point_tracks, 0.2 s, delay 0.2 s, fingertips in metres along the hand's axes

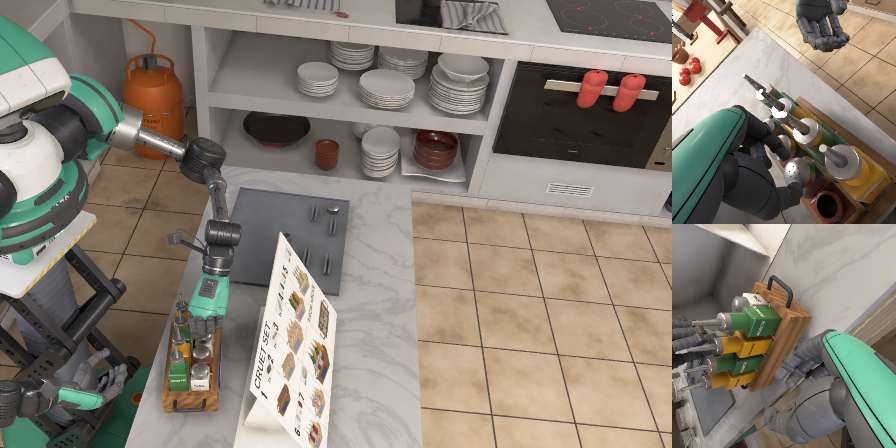R -453 281 1285, 30 -55 78, 56 76 33, 30, tips 15 24 125, 21 70 125, 4 69 125, -12 70 122, -28 72 109. L -290 227 1382, -9 74 67, 21 -64 74, 15, tips 14 -26 124, 15 -67 125, 6 -44 75, -10 -40 66, -21 -39 59. Base. Camera 1232, 9 -75 -66
0: (74.8, 407.7, 1.192)
1: (102.8, 353.0, 1.277)
2: (119.6, 370.1, 1.294)
3 thumb: (0.015, 0.024, 0.125)
4 index: (0.021, 0.070, 0.125)
5 middle: (0.004, 0.069, 0.125)
6 ring: (-0.012, 0.070, 0.122)
7 little: (-0.028, 0.072, 0.109)
10: (199.0, 290.3, 1.302)
11: (204.9, 321.1, 1.395)
12: (199.2, 333.3, 1.369)
13 thumb: (0.014, -0.026, 0.124)
14 index: (0.015, -0.067, 0.125)
15 middle: (0.006, -0.044, 0.075)
16 ring: (-0.010, -0.040, 0.066)
17 little: (-0.021, -0.039, 0.059)
base: (0.000, 0.000, 0.000)

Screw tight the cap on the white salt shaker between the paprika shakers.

0: (74.4, 407.3, 1.192)
1: (102.5, 352.7, 1.277)
2: (119.2, 369.8, 1.294)
3 thumb: (0.015, 0.024, 0.124)
7 little: (-0.028, 0.071, 0.109)
10: (198.7, 289.9, 1.301)
11: (198.0, 322.6, 1.389)
12: (205.7, 331.6, 1.373)
13 thumb: (0.015, -0.028, 0.124)
14 index: (0.015, -0.065, 0.125)
15 middle: (0.006, -0.044, 0.074)
16 ring: (-0.010, -0.040, 0.065)
